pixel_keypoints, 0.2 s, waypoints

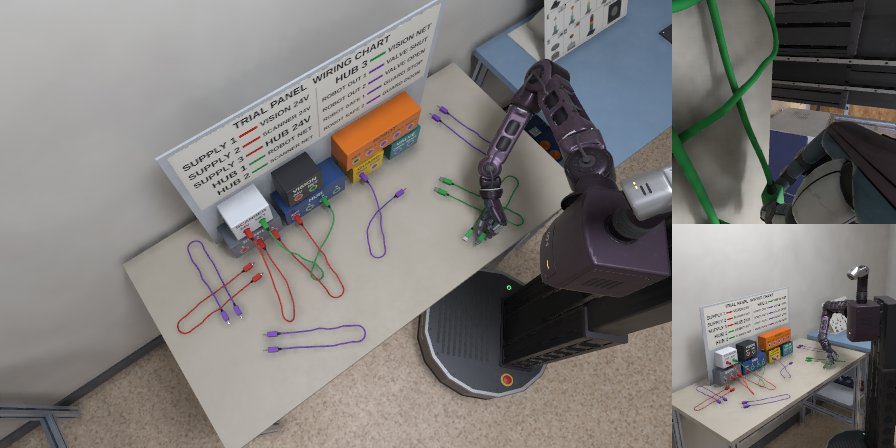R 435 33 1373, -45 80 40, 79 57 -24, 3, tips 13 28 104, 14 49 105, 6 37 53, -8 35 48, -18 35 43. Base. Camera 1322, -1 -38 -92

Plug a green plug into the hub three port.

R666464485637509487641513488t501512496i502490496m500500500r500500500l501499500 B500500500
